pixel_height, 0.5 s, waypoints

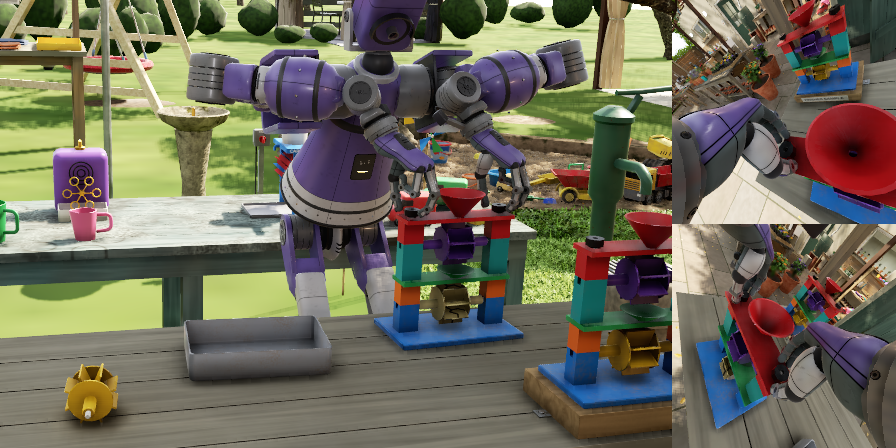R 153 414 1717, 1 100 0, 85 0 -52, 36, tips 15 21 124, 23 73 125, 6 73 125, -10 40 61. L 323 414 1777, 0 100 0, -86 0 51, 36, tips 15 -21 124, 23 -72 125, 6 -73 125, -10 -40 61. Base. Camera 665, 1 25 97, 100 -4 0

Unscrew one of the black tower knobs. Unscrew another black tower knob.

R411206251500587500495t500503500i500497500m501496500r500500504 L498201251500588500495t500497500i500502501m500504501r500500505 B500500500
